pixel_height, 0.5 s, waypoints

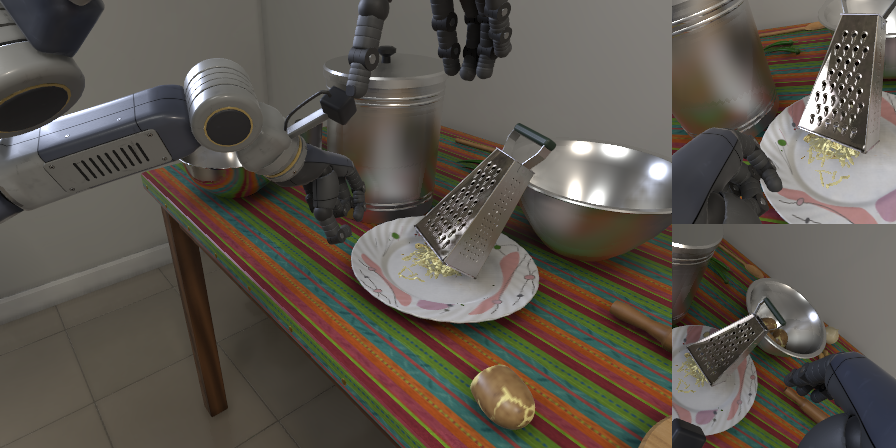R 62 82 394, 0 100 0, 79 0 62, 96, tips 15 -12 123, 21 106 124, 4 106 125, -13 107 122, -28 104 102. L 21 305 512, 36 92 -13, -37 2 -93, 16, tips 17 -25 106, 17 -69 108, 7 -43 74, -10 -40 66, -21 -39 60. Camera 408, 0 50 87, 100 1 0

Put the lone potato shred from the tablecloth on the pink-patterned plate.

R412071326 L341224114500500501501t500500500i500499500m500501499r500500500l500500500
